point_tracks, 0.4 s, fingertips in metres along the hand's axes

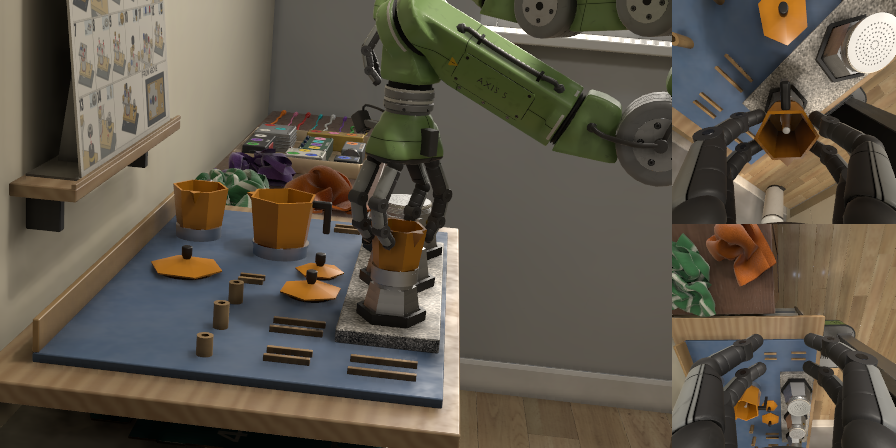R 101 -251 1876, -8 96 26, 99 10 -7, 45, tips 19 -30 147, 18 31 146, -18 30 147, -18 -30 146. L 74 9 1343, -8 96 26, 77 -11 63, 48, tips 18 35 146, 18 -29 147, -18 -29 147, -18 35 146. Base. Camera 1329, 8 -96 -26
0: (400.6, 5.6, 1.845)
1: (375.3, 75.0, 1.878)
2: (413.2, 78.3, 1.874)
3 thumb: (0.019, -0.030, 0.147)
4 index: (0.018, 0.031, 0.146)
5 middle: (-0.018, 0.030, 0.147)
6 ring: (-0.018, -0.030, 0.146)
10: (404.7, 133.8, 1.312)
11: (415.6, 226.8, 1.365)
12: (375.1, 233.3, 1.322)
13 thumb: (0.018, 0.035, 0.146)
14 index: (0.018, -0.029, 0.147)
15 middle: (-0.018, -0.029, 0.147)
16 ring: (-0.018, 0.035, 0.146)
base: (0.000, 0.000, 0.000)

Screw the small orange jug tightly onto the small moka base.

4 index: (0.018, 0.030, 0.146)
5 middle: (-0.018, 0.031, 0.147)
10: (404.2, 135.6, 1.313)
11: (411.7, 230.5, 1.355)
12: (378.6, 233.0, 1.333)
13 thumb: (0.018, 0.017, 0.142)
14 index: (0.018, -0.004, 0.139)
15 middle: (-0.018, -0.005, 0.139)
16 ring: (-0.018, 0.011, 0.140)
